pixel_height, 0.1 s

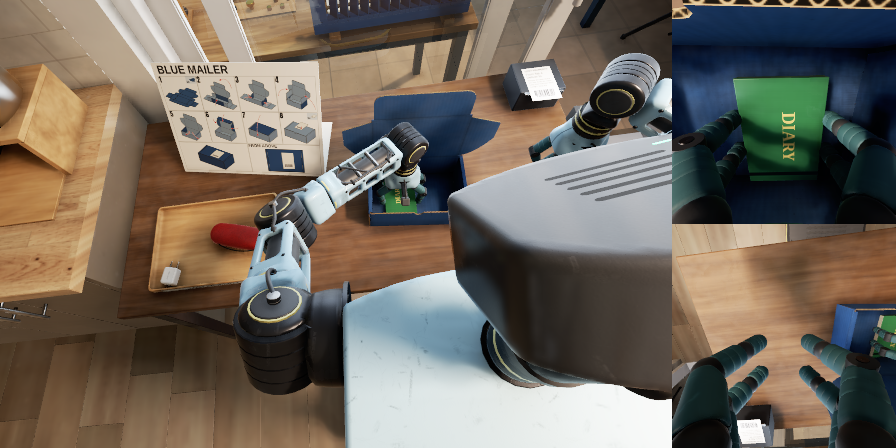R 374 649 385, 0 100 0, -100 0 1, 32, tips 19 -24 131, 19 24 131, -19 24 131, -19 -25 131. L 85 840 445, -1 100 0, -100 -1 1, 74, tips 19 43 131, 19 -47 131, -19 -46 131, -19 44 131. Base. Camera 859, -9 91 40, 100 10 0

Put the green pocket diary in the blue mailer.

R552168210500500500499t500500500i500500500m500500500r500500500 L398194017500500500502t500502500i500498500m500498500r500502500 B500500500
